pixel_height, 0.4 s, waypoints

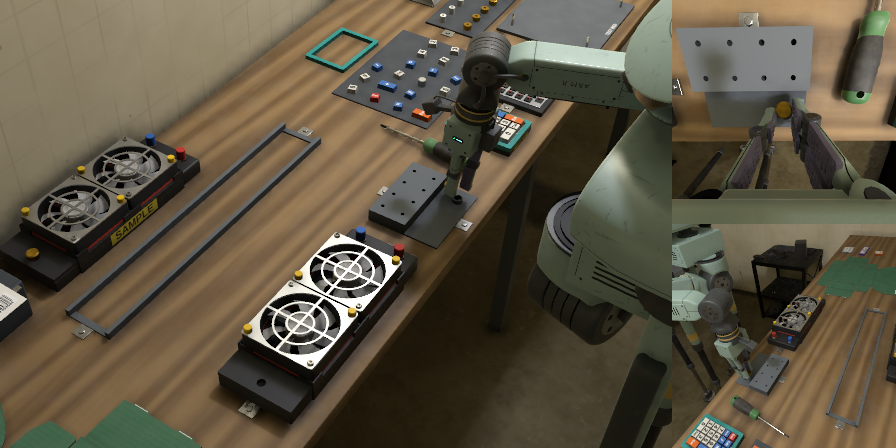R 207 978 1151, -9 99 5, 56 1 83, 19. Base. Camera 1025, 0 68 73, 100 -1 0

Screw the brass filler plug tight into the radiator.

R465182048514480522491 B499499500
